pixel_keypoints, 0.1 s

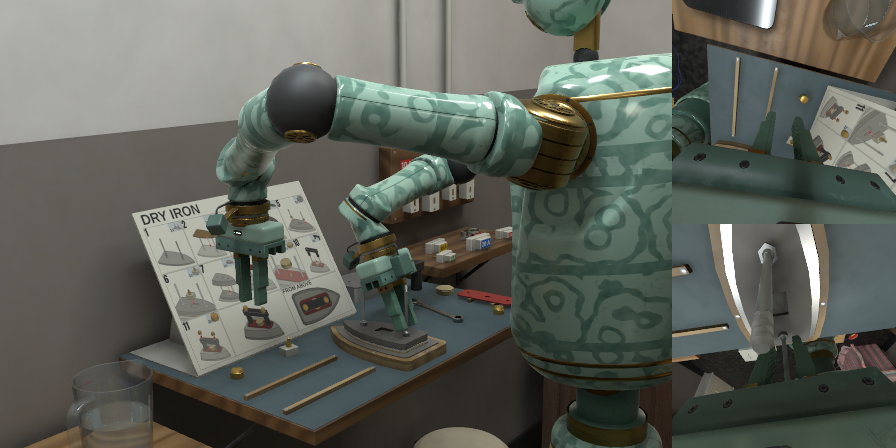R 121 170 1420, 34 94 -5, 58 -17 79, 24. L -132 114 1293, 3 98 21, -76 -11 64, 24. Base. Camera 525, -3 -98 -21

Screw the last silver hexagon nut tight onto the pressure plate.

R537516504550617504566607507 L416500512411605512430612512 B500500500
